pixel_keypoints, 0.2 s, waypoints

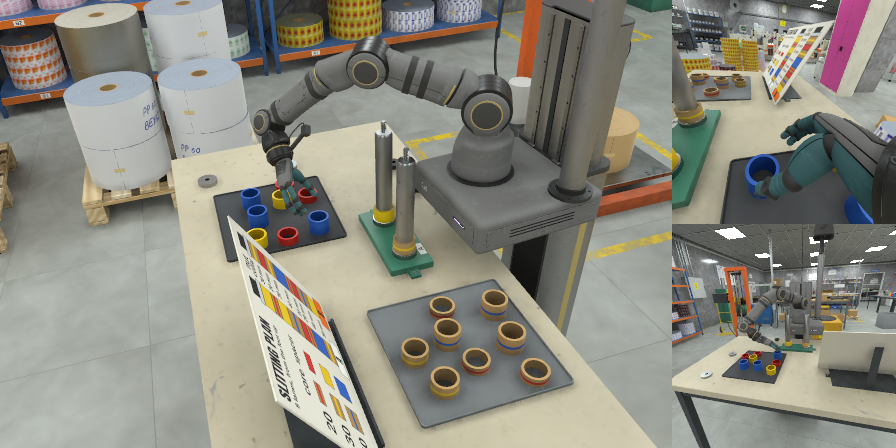R -67 -53 1405, 63 72 28, -32 57 -76, 64, tips 13 0 105, 18 78 106, 4 77 105. Base. Camera 1646, -5 -81 -59

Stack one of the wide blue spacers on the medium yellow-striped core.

R441416505479459503468486507t500500500i500500500m500500500 B500500500
